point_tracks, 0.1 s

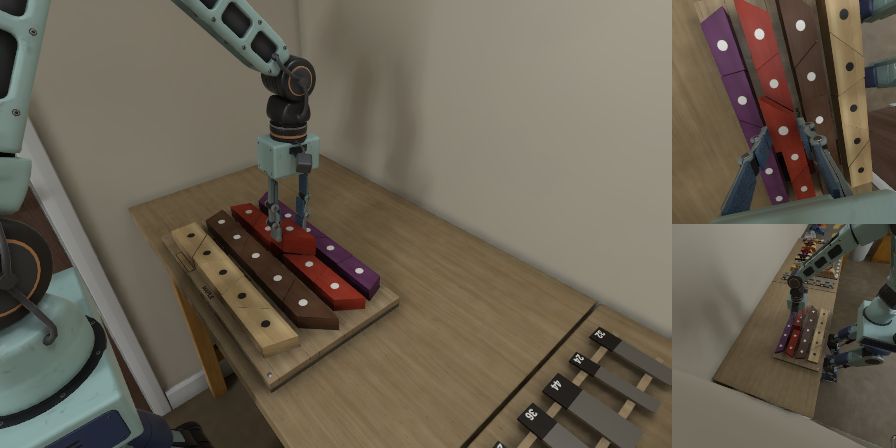R -93 3 767, -6 84 53, -78 29 -55, 44. Base. Camera 537, -3 -82 -57
0: (287.7, 168.4, 0.704)
1: (301.3, 219.8, 0.785)
2: (273.8, 229.3, 0.750)
base: (0.000, 0.000, 0.000)

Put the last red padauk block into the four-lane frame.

0: (288.0, 171.9, 0.708)
1: (299.7, 223.3, 0.787)
2: (276.2, 231.6, 0.756)
